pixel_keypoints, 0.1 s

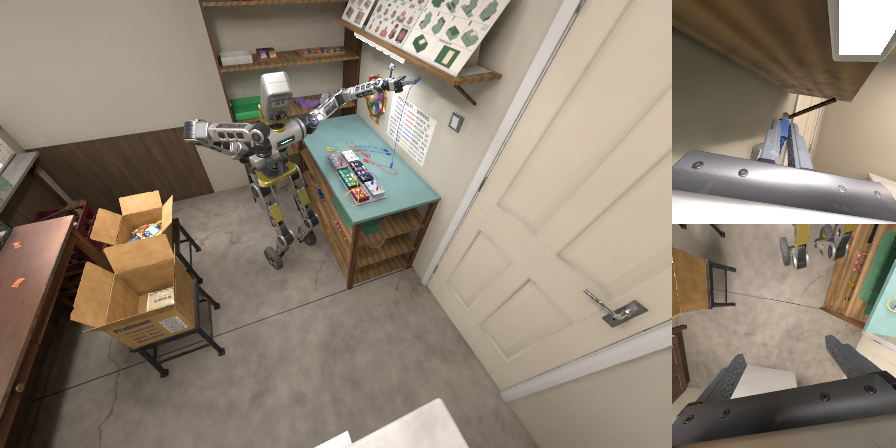R -284 -194 1109, -2 68 73, 71 -51 49, 110. L 412 -749 1363, 76 21 -62, -61 58 -55, 11. Base. Camera 1882, 2 -68 -73

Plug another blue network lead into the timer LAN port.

R428394500 L559292493579289496579288490 B500500500
